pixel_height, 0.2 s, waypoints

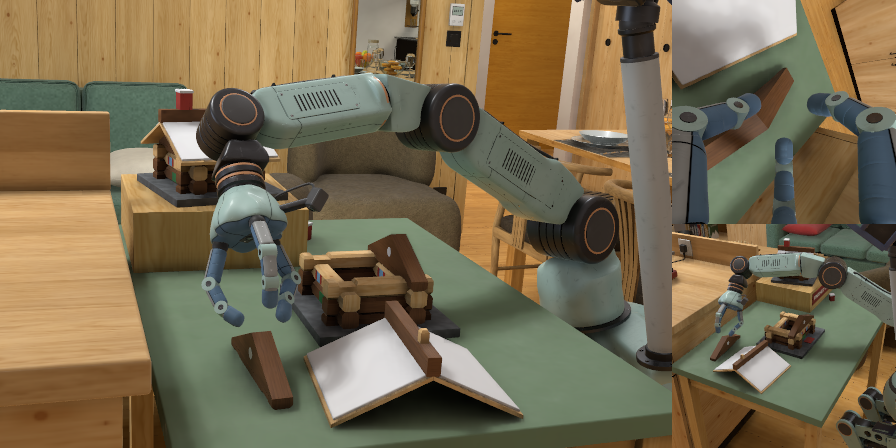R -66 338 916, 25 73 -64, -68 -34 -65, 47, tips 0 -31 146, 27 16 147, -27 16 147. Base. Camera 426, 1 25 97, 100 -6 0

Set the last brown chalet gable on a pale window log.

R261322069500500501501t500500500i500500500m500501500 B500500500
